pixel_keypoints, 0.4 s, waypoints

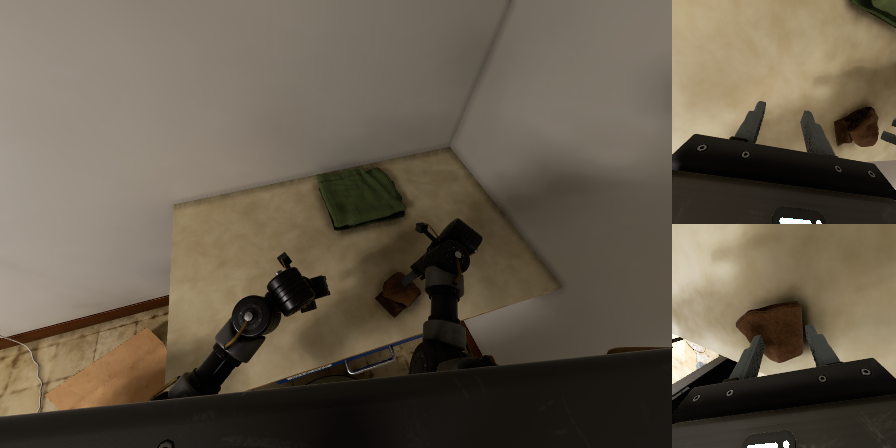R 223 151 815, -34 56 75, 70 -38 60, 58. L -62 184 748, 13 24 96, 95 -30 -5, 51. Base. Head -5 55. Camera 1630, 0 -57 -82

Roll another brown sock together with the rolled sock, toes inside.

R601544508567585501583564509 L465599500 B500500500 E497499
